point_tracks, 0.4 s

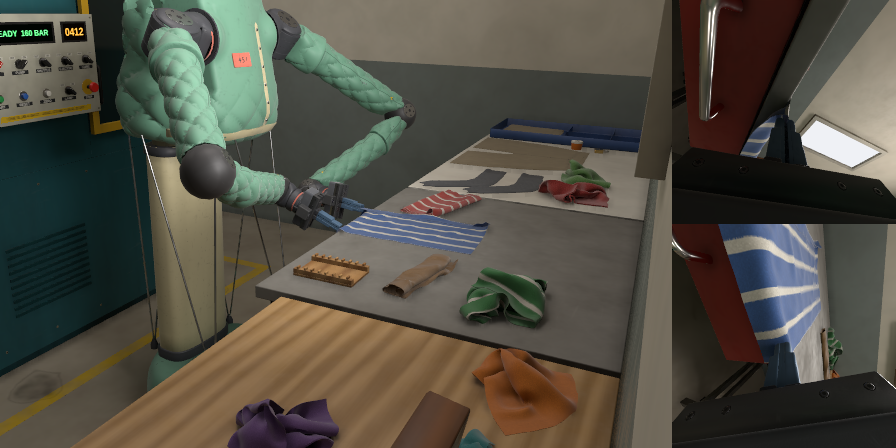R 2 6 1806, 84 51 -20, 39 -81 -44, 0. L 71 -51 1978, 75 26 -61, 21 -97 -16, 2. Base. Camera 1393, 2 -95 -32
0: (300.7, 203.4, 1.830)
1: (334.4, 227.9, 1.811)
2: (337.2, 222.1, 1.802)
10: (329.2, 197.4, 2.052)
11: (358.8, 203.1, 1.977)
12: (357.3, 210.0, 1.980)
base: (0.000, 0.000, 0.000)

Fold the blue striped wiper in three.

0: (301.4, 200.7, 1.826)
1: (334.3, 226.5, 1.810)
2: (337.3, 221.0, 1.801)
10: (329.3, 197.5, 2.052)
11: (358.8, 203.3, 1.977)
12: (357.4, 209.9, 1.980)
